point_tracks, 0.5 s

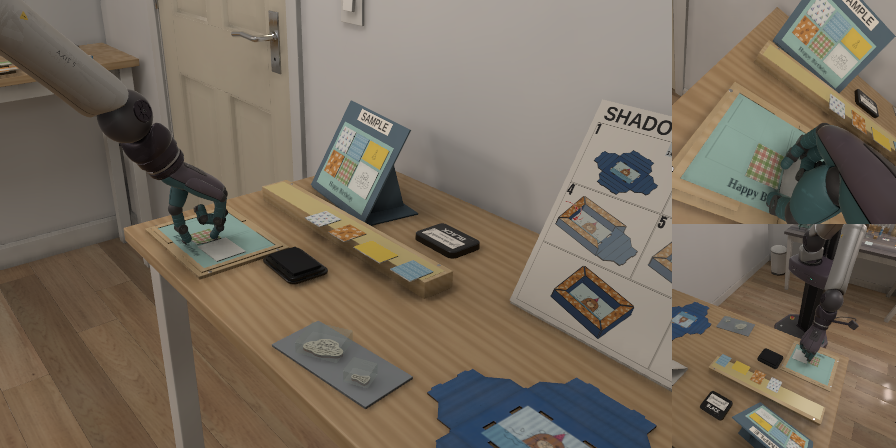R -222 17 1165, -7 92 39, 88 -13 47, 16, tips 15 27 124, 15 72 124, 6 44 72, -10 40 64, -21 38 58. Base. Camera 533, -2 -90 -43
0: (198.0, 162.9, 1.118)
1: (187.4, 234.9, 1.156)
2: (209.0, 231.8, 1.173)
3: (0.015, 0.027, 0.124)
4: (0.015, 0.072, 0.124)
5: (0.006, 0.044, 0.072)
6: (-0.010, 0.040, 0.064)
7: (-0.021, 0.038, 0.058)
base: (0.000, 0.000, 0.000)

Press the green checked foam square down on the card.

0: (184.1, 161.0, 1.138)
1: (178.9, 234.6, 1.163)
2: (190.9, 233.5, 1.172)
3: (0.016, 0.040, 0.121)
4: (0.017, 0.056, 0.122)
5: (0.006, 0.044, 0.068)
6: (-0.010, 0.040, 0.061)
7: (-0.021, 0.040, 0.056)
